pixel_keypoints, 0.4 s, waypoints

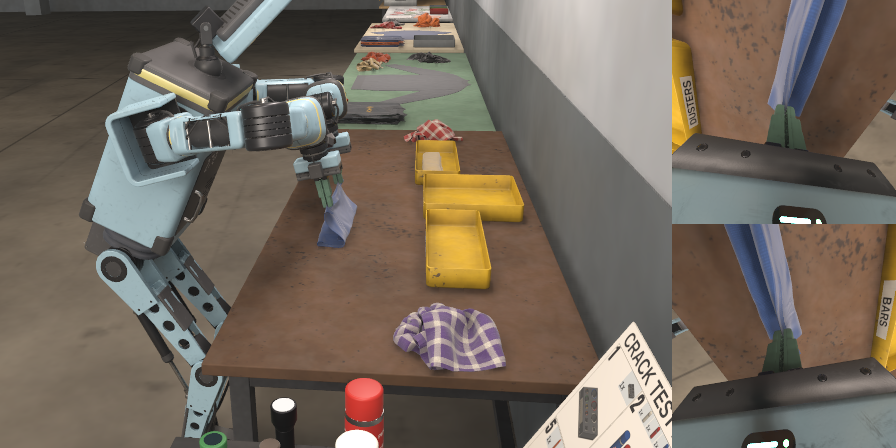R -22 -56 1765, 23 91 33, 96 -16 -23, 2. L 6 -125 1941, 24 91 33, -97 19 17, 2. Base. Camera 701, -1 -93 -37

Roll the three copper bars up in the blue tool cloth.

R464417509473483509479481510 L477387508485448508490446509 B500500500
